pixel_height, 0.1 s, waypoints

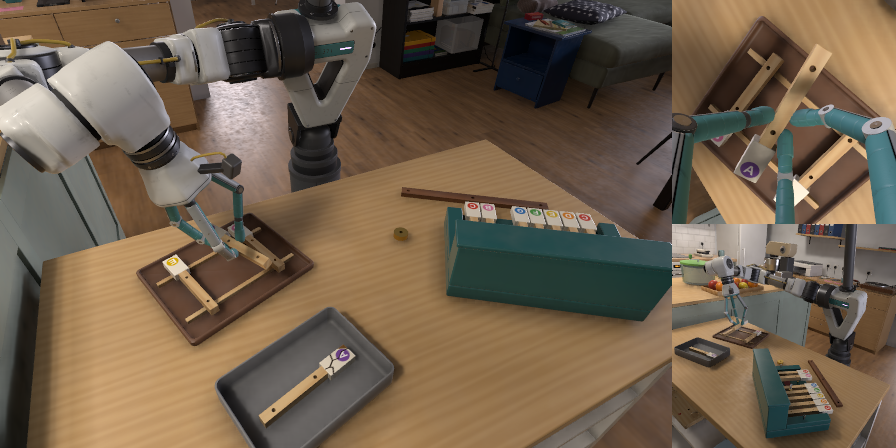R -166 447 473, 23 95 22, -57 31 -76, 14, tips 0 -16 200, 9 7 199, -10 7 199. Base. Camera 536, 0 65 76, 100 0 0

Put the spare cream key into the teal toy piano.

R284227096501512505486t500504498i499496499m501496499 B500500500
